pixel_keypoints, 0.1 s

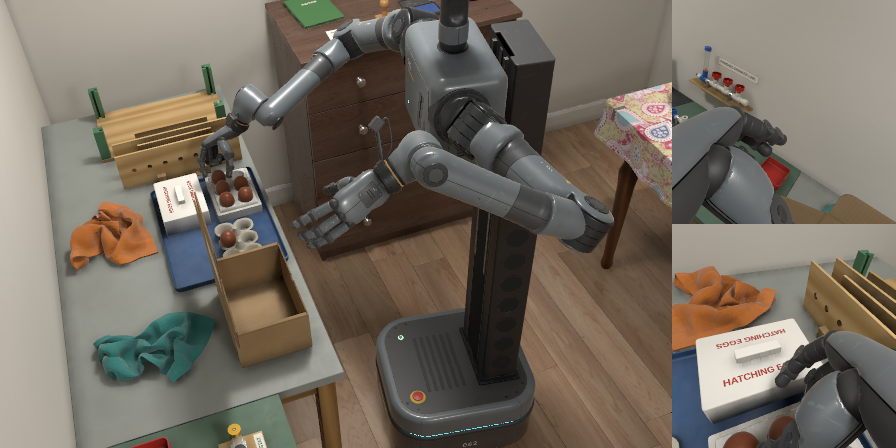R -325 -142 2154, 2 97 23, -91 -8 41, 35, tips 17 11 124, 27 81 125, 6 43 75, -13 40 67. L -38 -28 1456, -71 22 67, 42 -63 65, 96, tips 17 13 122, 29 -106 123, 6 -107 125, -18 -107 121. Base. Camera 1456, -6 -73 -68

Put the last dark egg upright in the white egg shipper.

R379375481391441484375441480t500500500i500500500m500500500r500500500 L526452500 B500500500
